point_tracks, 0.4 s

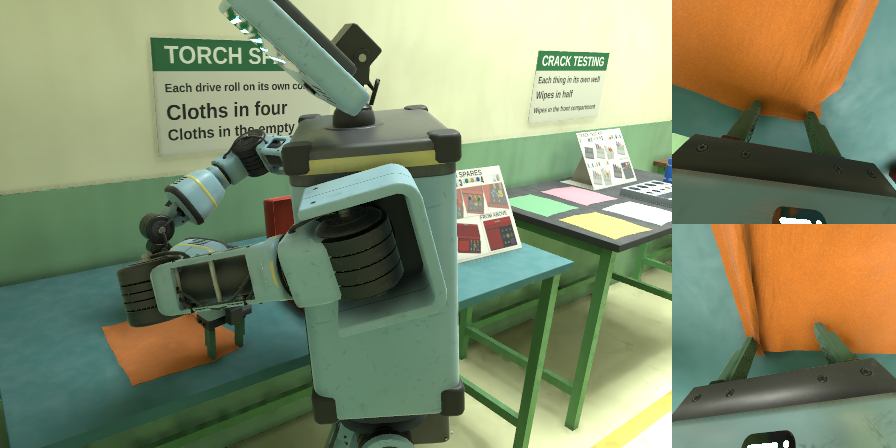R -412 212 1335, 10 97 21, -63 22 -74, 81. L -245 272 1186, -4 94 33, 69 -21 69, 62. Base. Camera 665, 4 -95 -32
0: (162.0, 261.8, 1.310)
1: (186.9, 301.1, 1.372)
2: (152.0, 314.9, 1.297)
10: (223.3, 297.4, 1.146)
11: (239.7, 339.1, 1.214)
12: (209.0, 352.7, 1.158)
base: (0.000, 0.000, 0.000)

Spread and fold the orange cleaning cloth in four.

0: (164.3, 262.2, 1.315)
1: (189.0, 301.5, 1.378)
2: (154.3, 315.2, 1.302)
10: (225.9, 298.9, 1.146)
11: (242.3, 340.7, 1.214)
12: (211.5, 354.4, 1.157)
